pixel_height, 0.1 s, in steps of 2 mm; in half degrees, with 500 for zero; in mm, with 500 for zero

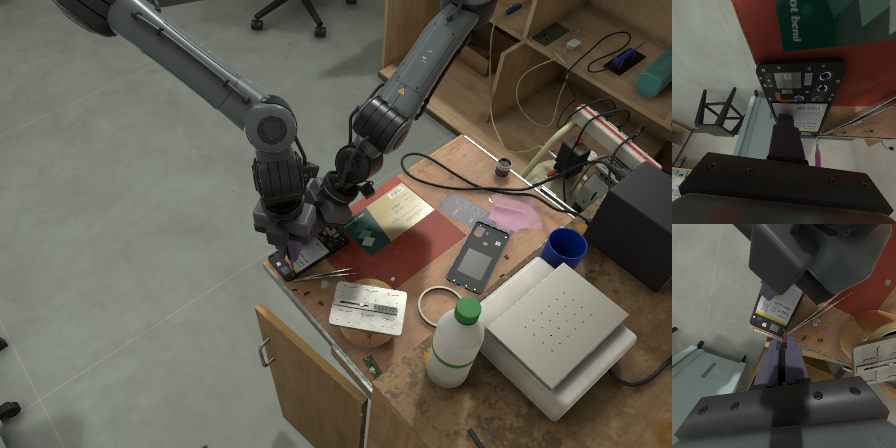R -93 858 580, 0 100 0, 96 0 -30, 11. L -76 921 653, -52 83 -21, 37 0 -93, 0. Camera 1696, -1 80 60, 100 1 0

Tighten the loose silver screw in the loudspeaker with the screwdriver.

R289250418500500500489 L302237387500500500503
